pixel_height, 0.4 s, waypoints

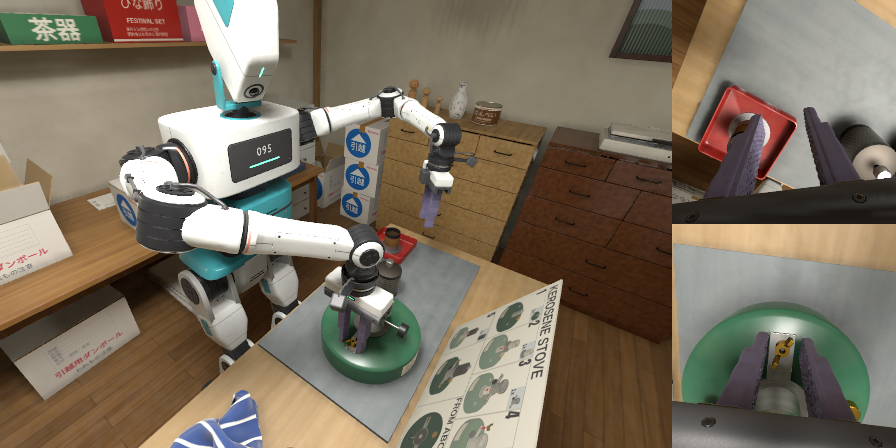R 63 586 443, 0 100 0, -79 0 61, 34. L 301 500 826, 0 100 0, 4 0 -100, 42. Base. Camera 682, 3 54 84, 100 -5 0

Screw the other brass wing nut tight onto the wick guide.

R334334102500496500500 L425218182 B500500500
